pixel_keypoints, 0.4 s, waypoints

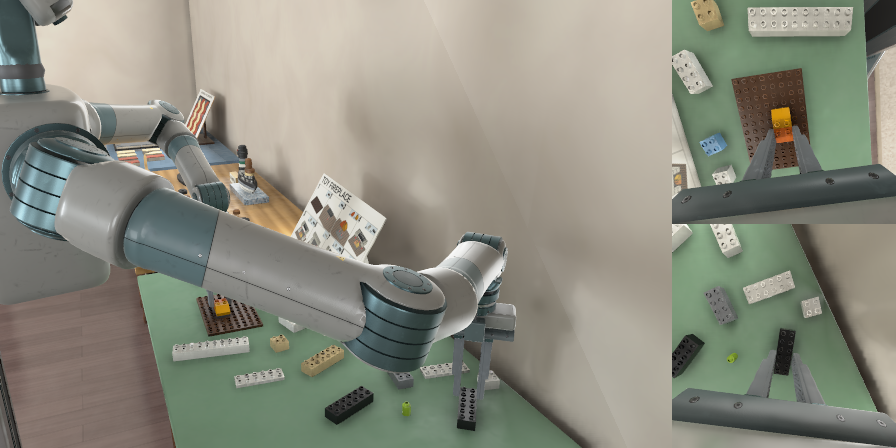R 238 295 1019, 0 94 34, 97 8 -23, 29. L -285 185 1391, 1 94 34, -93 13 -33, 30. Base. Camera 675, 0 -94 -34

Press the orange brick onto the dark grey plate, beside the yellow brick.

R636656501617740500645746500 L380543501370614499397607502 B500500500
